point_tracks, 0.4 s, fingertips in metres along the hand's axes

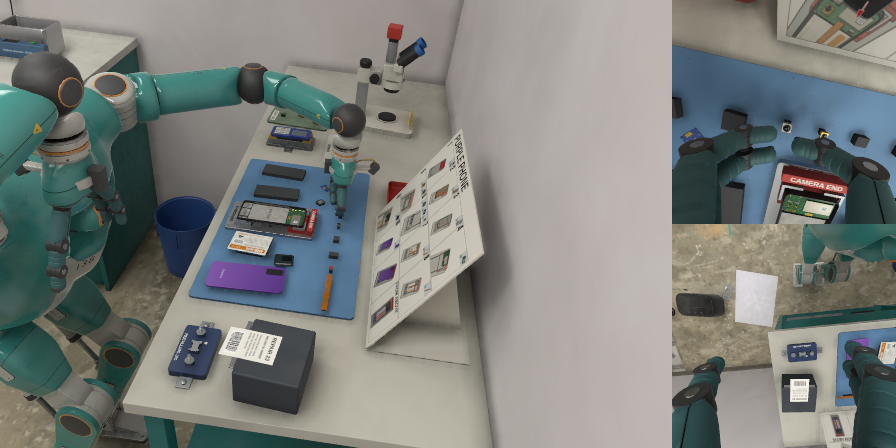R -345 29 750, -9 79 61, 15 -59 79, 126, tips 0 -75 146, 12 74 147, -12 74 147. L 5 -39 1289, -10 77 63, 5 64 -77, 14, tips 0 16 129, 12 -15 131, -12 -15 131. Base. Camera 782, 9 -79 -60
0: (68.9, 170.2, 0.677)
1: (57.5, 278.9, 0.692)
2: (112.3, 213.4, 0.808)
3 thumb: (0.000, -0.075, 0.146)
4 index: (0.012, 0.074, 0.147)
5 middle: (-0.012, 0.074, 0.147)
10: (342.3, 164.8, 1.214)
11: (337.3, 211.2, 1.276)
12: (336.6, 202.6, 1.302)
13 thumb: (0.000, 0.016, 0.129)
14 index: (0.012, -0.015, 0.131)
15 middle: (-0.012, -0.015, 0.131)
base: (0.000, 0.000, 0.000)

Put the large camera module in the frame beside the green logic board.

0: (68.9, 170.3, 0.677)
1: (57.4, 279.0, 0.692)
2: (112.3, 213.4, 0.808)
10: (342.0, 165.9, 1.215)
11: (337.2, 212.4, 1.278)
12: (336.5, 203.7, 1.304)
